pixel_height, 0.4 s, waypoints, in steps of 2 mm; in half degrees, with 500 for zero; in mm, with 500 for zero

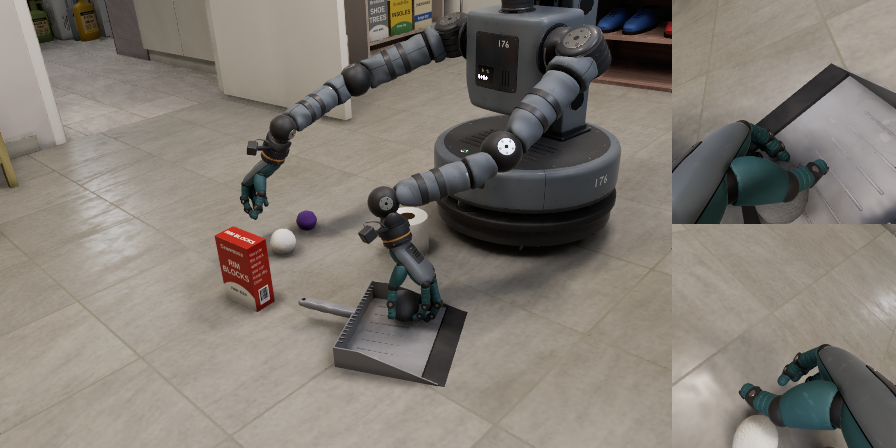R -234 650 1370, 11 96 -24, -85 22 48, 33, tips 58 38 118, 21 77 125, 4 95 125, -12 78 121, -28 67 109. L 81 724 1023, -28 96 0, -85 -25 47, 33, tips 58 -38 118, 21 -77 125, 4 -95 125, -12 -79 122, -27 -67 109. Camera 762, -4 45 89, 100 8 0

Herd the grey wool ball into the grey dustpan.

R262211056500500500501t500500501i500500500m500500500r500501500l500500500 L405309017500501500501t500500500i500500500m500500500r500500500l499500500
